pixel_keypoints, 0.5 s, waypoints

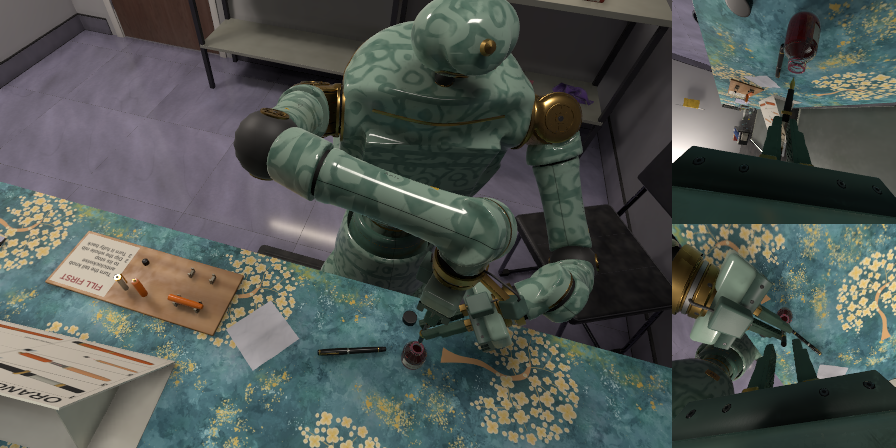R 158 136 634, -3 62 79, -54 66 -53, 24. L 160 181 693, -89 35 29, 10 78 -62, 8. Base. Camera 1563, 3 -61 -79

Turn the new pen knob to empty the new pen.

R614575524 L660623498593663501590644496
